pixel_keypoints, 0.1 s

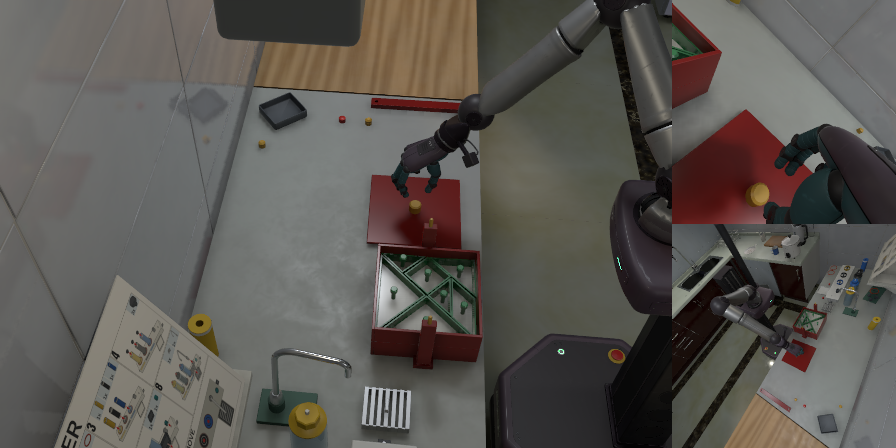R 183 -79 1744, 1 65 76, -100 7 -5, 37, tips 15 21 124, 24 72 126, 6 73 125, -10 40 66, -21 39 59. Base. Camera 1363, 0 -65 -76

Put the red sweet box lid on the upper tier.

R583392502592447502565450502t500499500i500500500m500500500r500500500l500500500
